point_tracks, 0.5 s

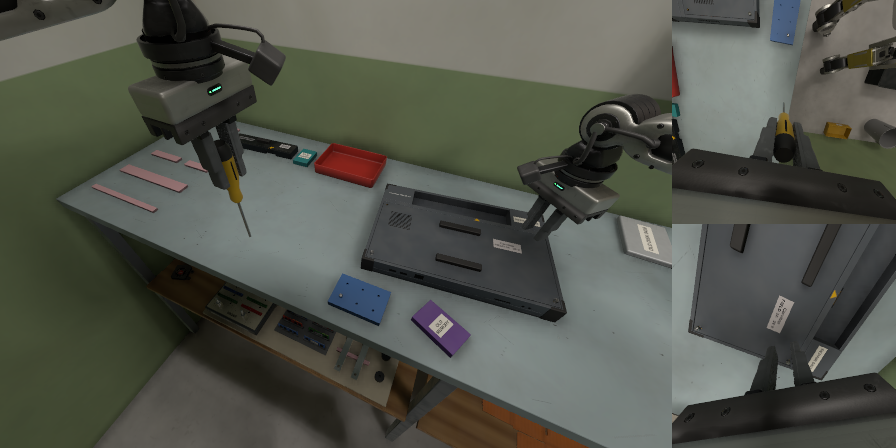R 374 9 520, 0 69 72, -31 -69 66, 19. L -139 -67 360, 2 69 72, -47 64 -60, 21. Base. Camera 1309, 0 -69 -72
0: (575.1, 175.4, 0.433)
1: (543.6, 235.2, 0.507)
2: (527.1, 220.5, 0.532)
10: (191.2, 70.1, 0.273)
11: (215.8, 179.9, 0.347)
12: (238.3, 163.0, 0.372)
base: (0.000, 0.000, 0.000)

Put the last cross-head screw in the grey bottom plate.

0: (496.2, 190.1, 0.402)
1: (478.7, 249.0, 0.479)
2: (457.2, 237.4, 0.498)
10: (191.1, 70.1, 0.273)
11: (221.8, 175.3, 0.354)
12: (232.7, 167.1, 0.366)
